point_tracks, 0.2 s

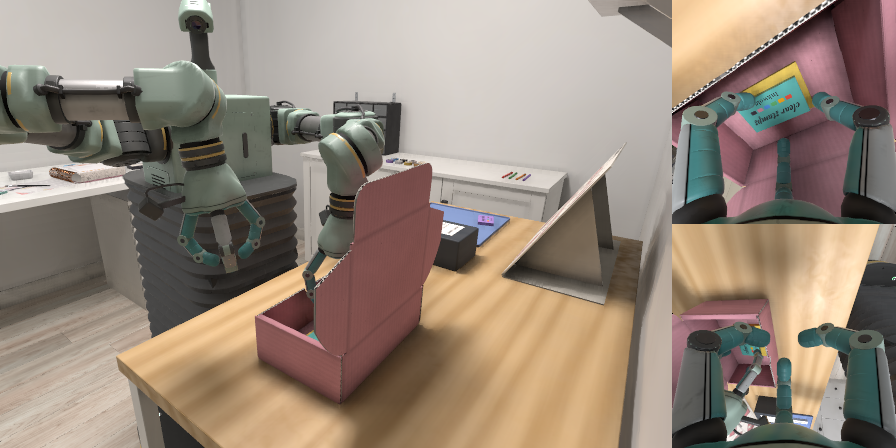R -157 60 590, 15 94 31, -32 -25 91, 35, tips 0 -25 133, 22 13 133, -22 13 133. L 19 125 643, -1 94 33, 59 -26 76, 73, tips 0 44 147, 38 -23 146, -39 -23 146. Base. Camera 396, 1 -94 -33
0: (210.0, 185.1, 0.553)
1: (231.3, 269.5, 0.565)
2: (228.5, 257.0, 0.615)
3: (0.000, -0.025, 0.133)
4: (0.022, 0.013, 0.133)
5: (-0.022, 0.013, 0.133)
10: (347.7, 230.4, 0.604)
11: (361.9, 288.5, 0.679)
12: (329.1, 312.0, 0.607)
13: (0.000, 0.044, 0.147)
14: (0.038, -0.023, 0.146)
15: (-0.039, -0.023, 0.146)
base: (0.000, 0.000, 0.000)

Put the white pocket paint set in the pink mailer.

0: (210.1, 185.0, 0.553)
1: (231.2, 269.4, 0.565)
2: (228.4, 257.1, 0.615)
3: (0.000, -0.026, 0.133)
5: (-0.022, 0.013, 0.132)
10: (350.6, 204.1, 0.594)
11: (364.6, 265.9, 0.669)
12: (331.6, 287.1, 0.598)
13: (0.000, 0.045, 0.147)
15: (-0.038, -0.023, 0.146)
